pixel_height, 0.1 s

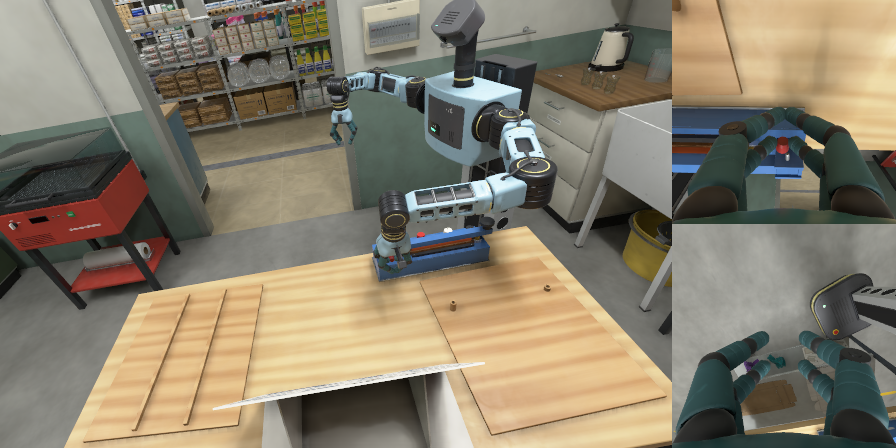R -44 579 1360, 0 100 0, 99 0 -17, 30, tips 19 -23 131, 19 23 131, -19 24 131, -19 -24 131. L 64 668 682, -1 98 21, -99 1 -11, 0, tips 19 8 131, 19 -5 131, -19 -15 131, -19 13 131. Base. Camera 770, -9 60 80, 99 14 0

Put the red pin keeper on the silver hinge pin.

R344139192500500500499i500500500m500500500 L390262101503501501500t500498499i500504498m500504499r500496499 B500500500
